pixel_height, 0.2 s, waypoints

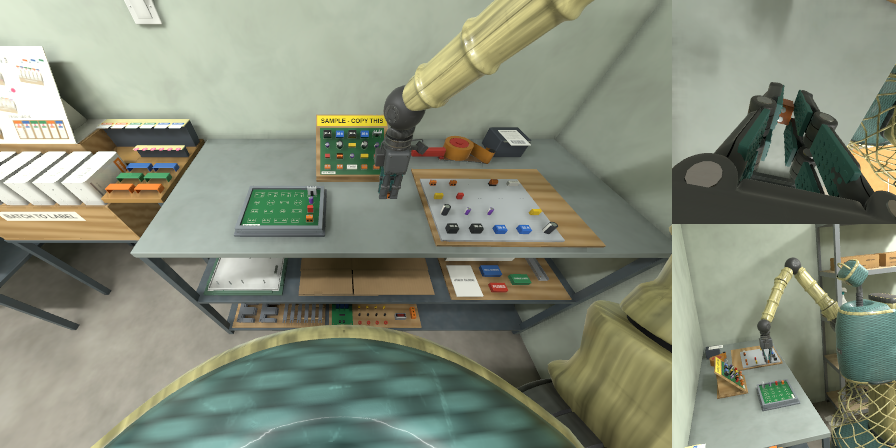R 150 449 511, 2 100 0, -1 0 -100, 13. Base. Camera 554, 0 76 65, 100 0 0

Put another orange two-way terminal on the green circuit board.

R369191105500500501487 B500500500
